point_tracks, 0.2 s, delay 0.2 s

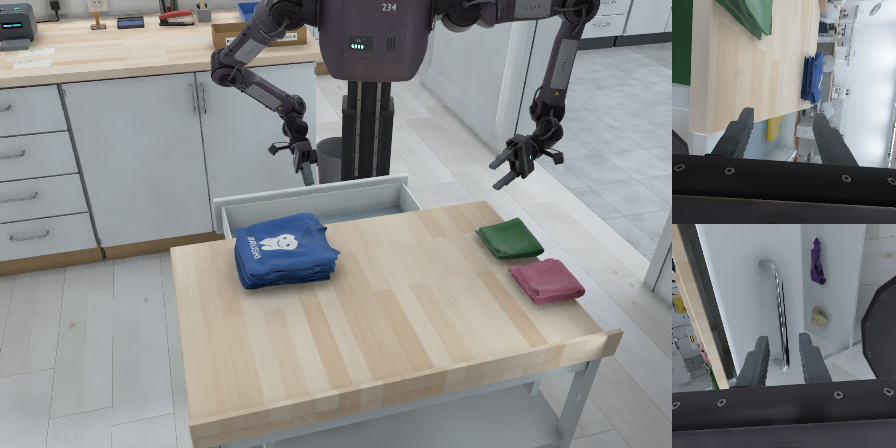R -82 -125 1928, 24 89 -40, -15 44 89, 30. L 427 -129 1656, -76 57 -31, -30 -73 -61, 60. Base. Camera 1713, 2 -82 -56
0: (300.1, 150.4, 1.976)
1: (309.5, 178.8, 1.906)
2: (307.7, 186.8, 1.950)
10: (525.4, 150.6, 1.693)
11: (493.3, 162.8, 1.631)
12: (497.5, 186.2, 1.680)
base: (0.000, 0.000, 0.000)

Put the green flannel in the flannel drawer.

0: (300.1, 150.4, 1.976)
1: (309.5, 178.9, 1.906)
2: (307.7, 186.8, 1.950)
10: (555.7, 164.2, 1.670)
11: (524.7, 174.9, 1.605)
12: (526.6, 199.0, 1.653)
